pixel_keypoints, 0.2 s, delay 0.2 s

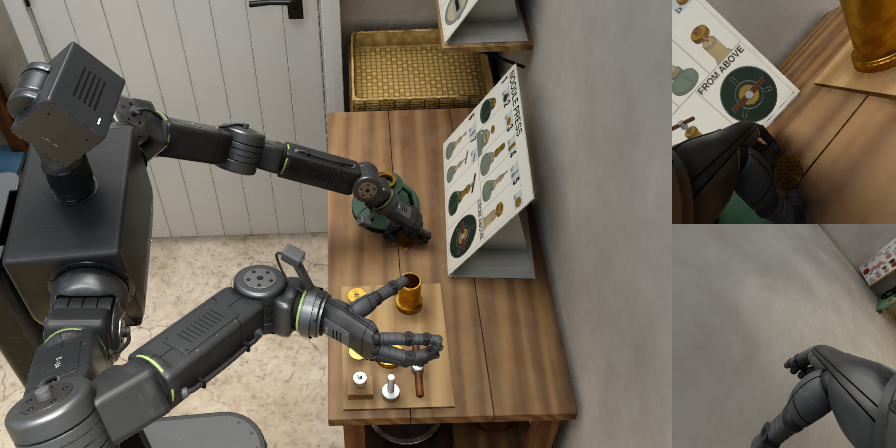R 101 109 1016, 94 -26 23, 35 69 -63, 81, tips 13 -10 103, 18 89 104, 3 90 105, -11 90 102, -24 88 86. L 164 43 1895, 4 65 76, -98 -11 15, 33, tips 13 -8 92, 13 -70 92, 6 -37 62, -8 -34 55, -18 -33 50. Base. Camera 1473, -4 -65 -76

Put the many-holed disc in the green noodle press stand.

R490672500565585501598676501 L571477502559526501579529502t501494499i501505499m500500500r500500500l500500500 B500500500
